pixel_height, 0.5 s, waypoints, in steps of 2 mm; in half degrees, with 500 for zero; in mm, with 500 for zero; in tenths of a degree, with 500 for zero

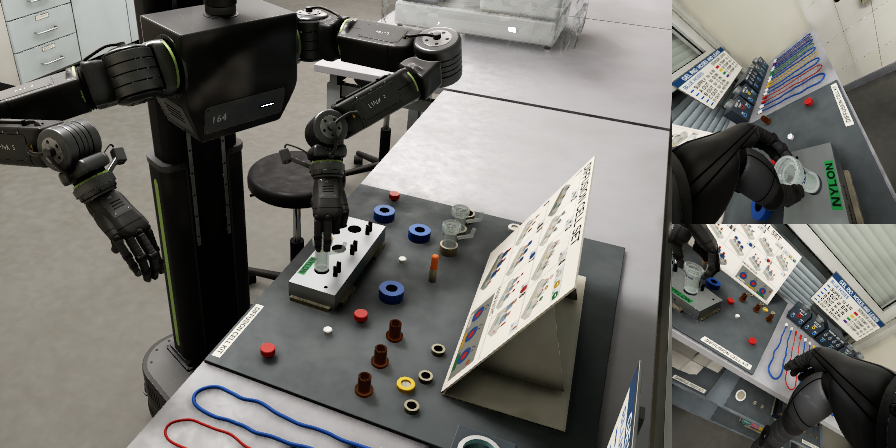R -302 622 857, 0 100 0, 82 0 -57, 81, tips 13 -10 103, 18 89 104, 3 90 105, -11 90 102, -24 88 86. L -8 688 1020, 1 100 0, -8 0 100, 30, tips 14 -18 105, 20 -60 105, 6 -61 105, -9 -36 47, -18 -35 43. Base. Camera 1602, 1 54 84, 100 -3 0

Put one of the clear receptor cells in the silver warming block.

R135258490500500500500t500500500 L321245450500500500485t502480495i499510498m500510497r500500500l500500500 B500500500
